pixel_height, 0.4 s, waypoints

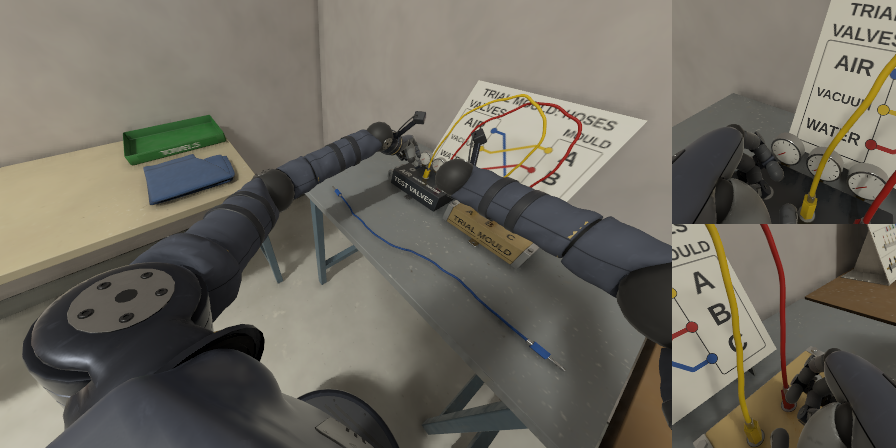R 401 388 459, 33 73 60, 89 -2 -46, 13, tips 17 27 106, 17 68 108, 7 43 74, -10 41 66, -22 39 59. L 274 384 654, 68 73 -6, -19 10 -98, 13, tips 17 -27 106, 18 -67 108, 7 -43 74, -10 -41 65, -21 -39 60. Base. Camera 504, 0 72 69, 100 0 0

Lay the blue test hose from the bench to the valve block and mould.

R502221140450475496502t500499500i500500500m500500500r500500500l500500500 L391155144526518540502t500501500i500499500m500500500r500501500l501500499
